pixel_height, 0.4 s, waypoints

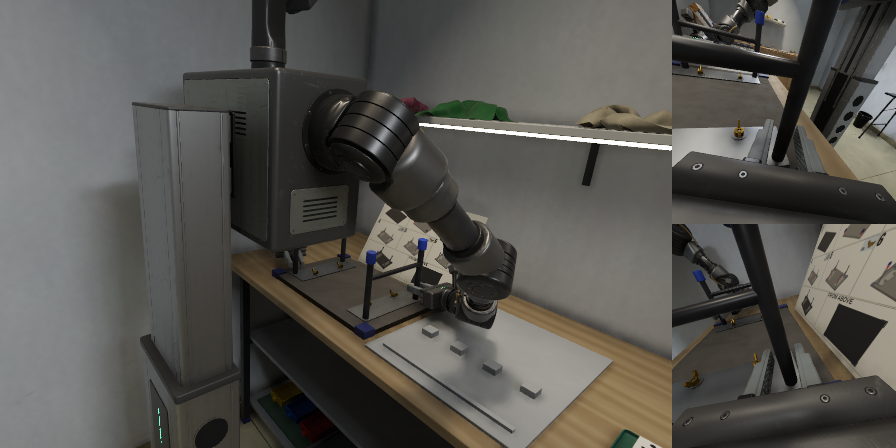R 276 514 1103, -54 16 83, 84 0 55, 29. L -103 514 1236, 32 18 -93, -95 0 -32, 29. Base. Camera 573, 2 29 96, 100 -6 0

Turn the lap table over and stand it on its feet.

R415285061500500500471 L295261062501500501471 B500500500
